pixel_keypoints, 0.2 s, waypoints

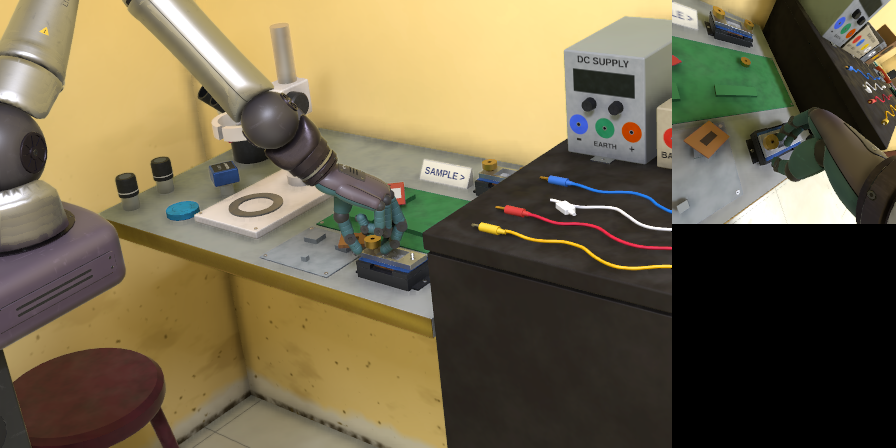R 49 29 1591, 12 90 41, 99 -11 -5, 25, tips 15 27 125, 24 68 126, 6 66 125, -10 40 66, -22 39 60. Camera 742, -13 -90 -41

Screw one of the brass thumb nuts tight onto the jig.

R526415497521533497549528497t500500500i500498500m499498500r500500500l501501499
